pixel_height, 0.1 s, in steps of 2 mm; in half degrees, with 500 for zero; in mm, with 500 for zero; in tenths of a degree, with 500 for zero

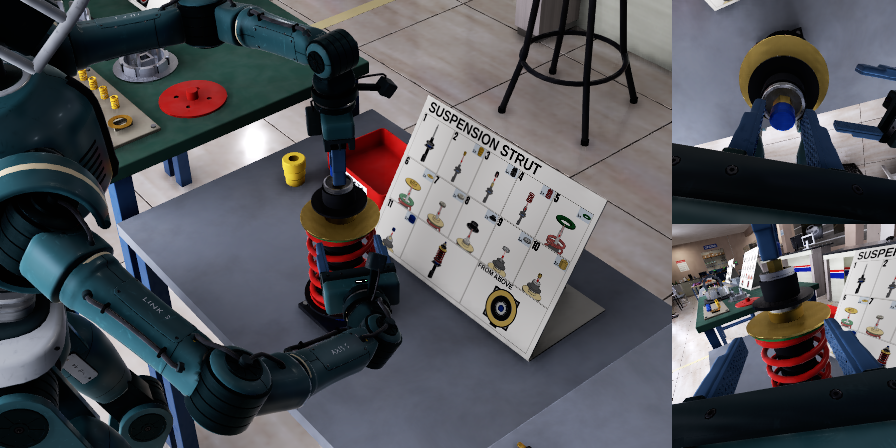R -24 1051 1249, -16 -1 99, 99 0 16, 80. L -39 970 1349, -1 100 1, 11 1 -99, 38. Base. Camera 2022, -3 63 78, 100 4 0

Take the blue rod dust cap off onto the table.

R349247486 L337168526500500500475
